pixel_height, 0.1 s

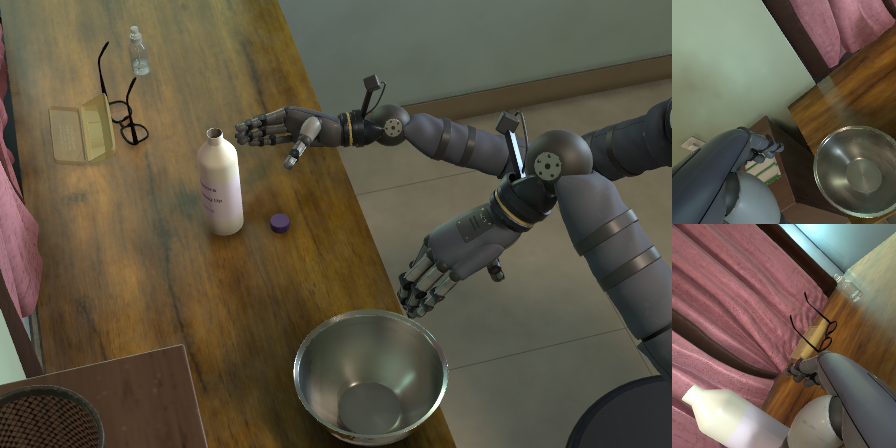R -126 1307 1359, -71 1 -71, -71 0 71, 96, tips 15 -12 123, 21 106 124, 4 106 125, -13 107 122, -28 104 102. L 136 1066 865, 0 100 0, 96 0 27, 96, tips 15 12 123, 21 -106 124, 4 -106 125, -13 -107 122, -28 -104 102. Camera 1419, 0 74 67, 100 1 0

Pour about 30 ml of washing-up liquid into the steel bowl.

R257155096499502501500t500500500i500500500r500500500 L451283352
